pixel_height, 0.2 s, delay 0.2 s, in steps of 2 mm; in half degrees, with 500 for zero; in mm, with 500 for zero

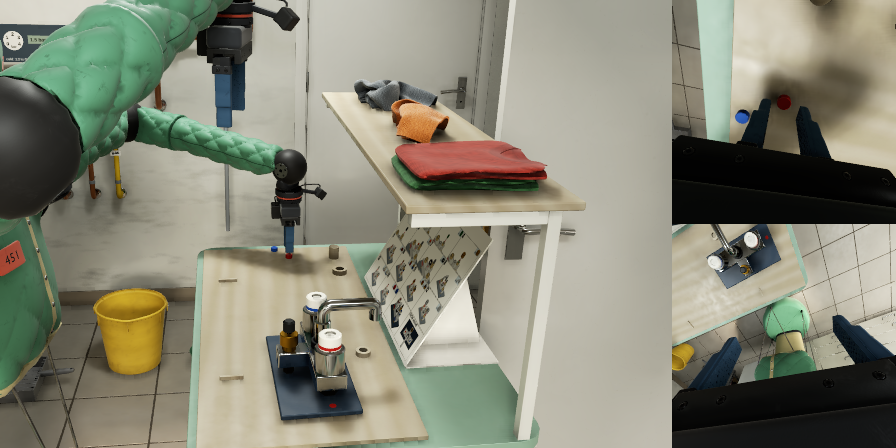R -145 217 1056, 0 100 0, -3 0 -100, 110. L -99 708 1758, 0 100 0, 15 0 -99, 32. Camera 1593, 1 35 94, 100 -3 0

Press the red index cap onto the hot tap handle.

R230109688500500500500 L288250434500500500500
